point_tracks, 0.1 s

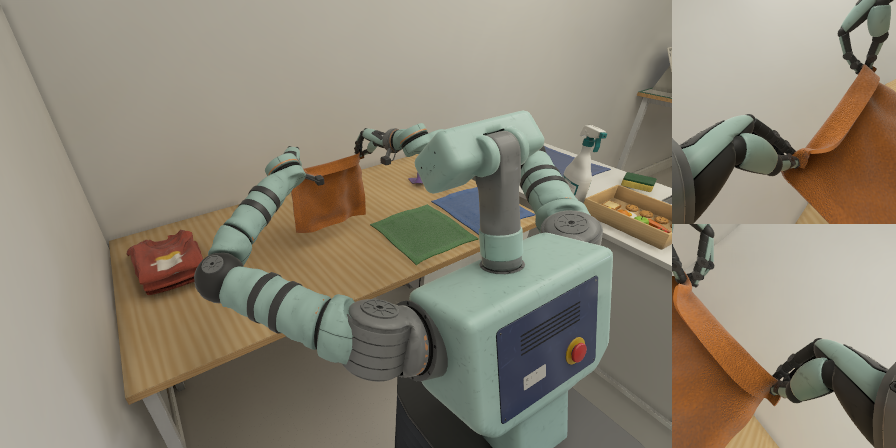R 70 -213 1161, -39 43 81, -57 -81 15, 0, tips 12 33 105, 18 44 105, 3 41 107. L -111 -152 1082, -1 31 95, 8 95 -31, 0, tips 15 -34 105, 18 -47 107, 3 -44 105. Base. Camera 1523, -4 -84 -55
0: (378.2, 125.4, 1.063)
1: (360.6, 153.6, 1.159)
2: (356.7, 148.4, 1.162)
3: (0.012, 0.033, 0.105)
4: (0.018, 0.044, 0.105)
5: (0.003, 0.041, 0.107)
10: (290.7, 146.2, 0.968)
11: (295.1, 171.3, 1.078)
12: (294.8, 164.7, 1.085)
13: (0.015, -0.034, 0.105)
14: (0.018, -0.047, 0.107)
15: (0.003, -0.044, 0.105)
base: (0.000, 0.000, 0.000)

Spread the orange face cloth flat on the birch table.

0: (378.9, 125.6, 1.067)
1: (361.2, 153.7, 1.163)
2: (357.3, 148.5, 1.166)
3: (0.018, 0.068, 0.084)
4: (0.016, 0.023, 0.093)
5: (0.005, 0.026, 0.097)
10: (291.7, 145.9, 0.971)
11: (295.9, 171.0, 1.082)
12: (295.5, 164.5, 1.088)
13: (0.018, -0.070, 0.084)
14: (0.016, -0.021, 0.092)
15: (0.004, -0.034, 0.098)
base: (0.000, -0.001, 0.000)
